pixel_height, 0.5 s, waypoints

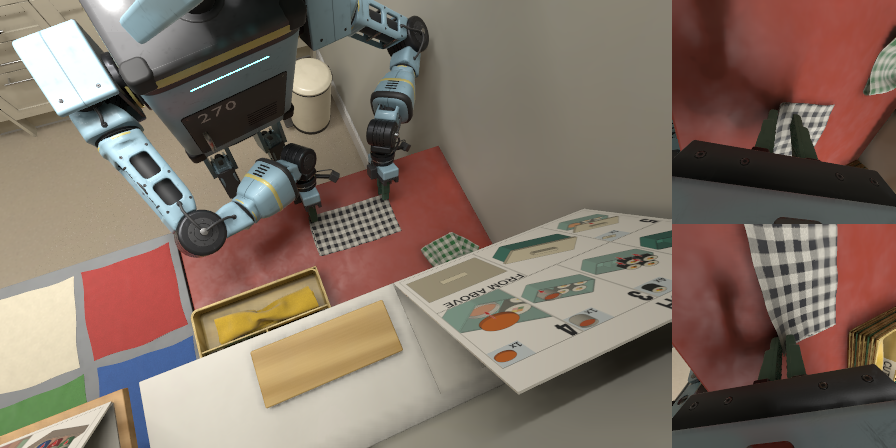R -32 934 350, 17 89 -42, 32 -45 -83, 8. L 186 934 429, 15 88 -44, 31 -47 -83, 20. Base. Camera 964, 4 94 33, 100 -4 0

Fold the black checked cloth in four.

R311210050513501506516 L383188050514500505504 B500500500
